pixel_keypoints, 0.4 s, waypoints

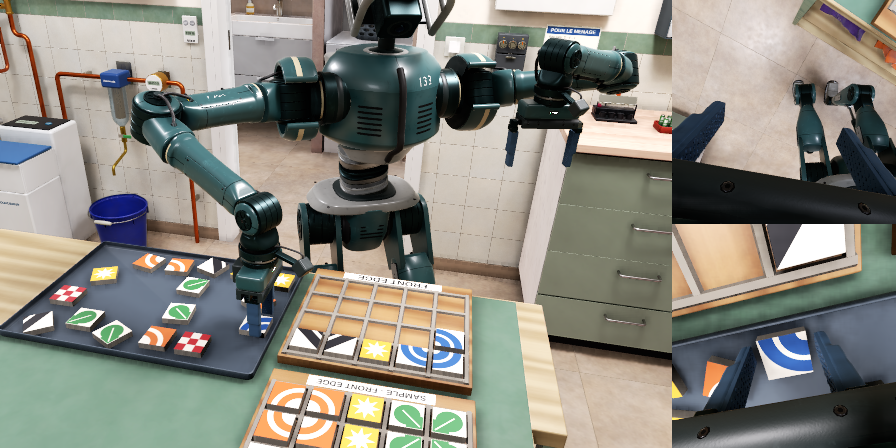R -133 169 998, -4 89 45, -21 44 -87, 58. L 417 -132 1146, -3 89 46, -100 0 -5, 110. Base. Camera 640, 3 -89 -46

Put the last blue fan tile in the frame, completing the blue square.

R423558504432625504418663504 L712318500 B500500500
